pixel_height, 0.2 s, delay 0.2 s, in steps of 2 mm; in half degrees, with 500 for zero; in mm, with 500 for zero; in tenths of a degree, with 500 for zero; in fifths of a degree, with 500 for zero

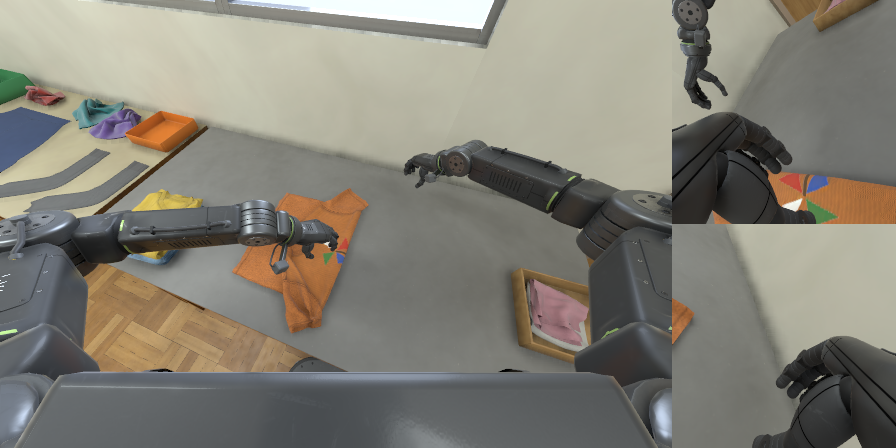R 245 499 533, -6 99 13, -41 -14 90, 43, tips 12 12 105, 18 67 105, 3 67 105, -11 68 102, -24 70 92. L -36 499 270, 8 100 3, -91 9 -42, 43, tips 13 -12 105, 18 -67 106, 4 -67 106, -11 -67 102, -23 -69 92. Base. Head 0 54. Camera 1402, 0 82 58, 100 0 0

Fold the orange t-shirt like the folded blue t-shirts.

R404178451499497500499t500501500i500500500m500500500r500500500l500500500 L317250451500503500501t500500500i500500500m500500500r500501500l500501500 B500500500
